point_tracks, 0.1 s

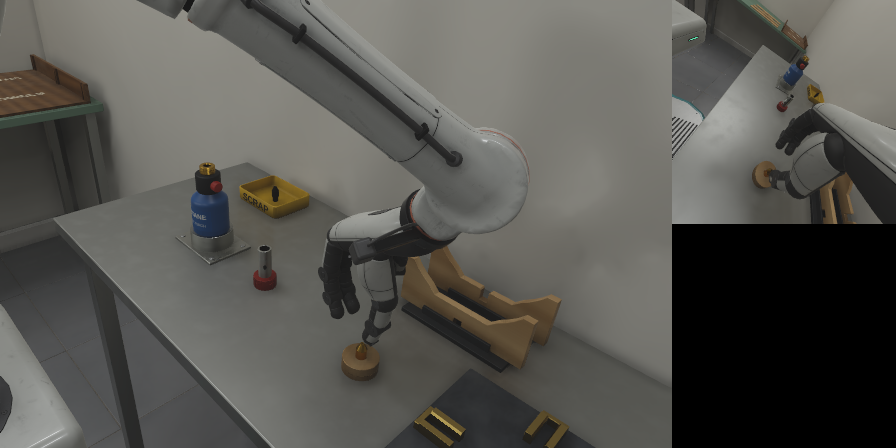R 29 123 685, -5 86 51, -52 -46 72, 40, tips 21 36 177, 33 97 179, 8 97 178, -14 57 94, -30 55 84. Base. Camera 525, 5 -87 -50
0: (363.8, 239.7, 0.624)
1: (369.3, 329.5, 0.663)
2: (344.4, 302.8, 0.706)
3: (0.021, 0.036, 0.177)
4: (0.033, 0.097, 0.179)
5: (0.008, 0.097, 0.178)
6: (-0.014, 0.057, 0.094)
7: (-0.030, 0.055, 0.084)
base: (0.000, 0.000, 0.000)

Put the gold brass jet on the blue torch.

0: (368.5, 247.2, 0.616)
1: (373.4, 338.5, 0.653)
2: (348.1, 311.0, 0.698)
4: (0.033, 0.098, 0.179)
5: (0.008, 0.098, 0.178)
6: (-0.014, 0.057, 0.093)
